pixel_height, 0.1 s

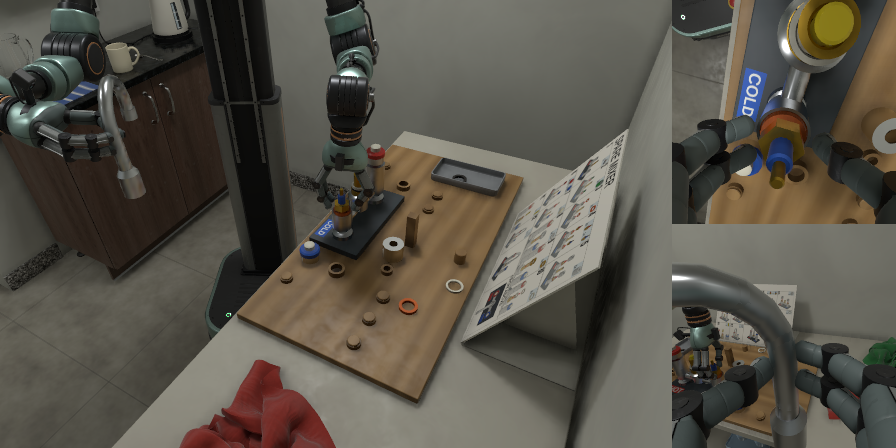R -353 350 640, 97 17 -18, -19 0 -98, 13, tips 0 -15 144, 12 15 145, -12 14 145. L -4 599 796, -6 100 -1, 95 6 -31, 40, tips 0 29 145, 12 -29 146, -12 -27 146. Base. Camera 717, -2 64 77, 100 3 0

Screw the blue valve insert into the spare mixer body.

R109137368500500500487t500531482i500471484m500470484 L341201119500440500501t500501500i500501500m500500500 B500500500
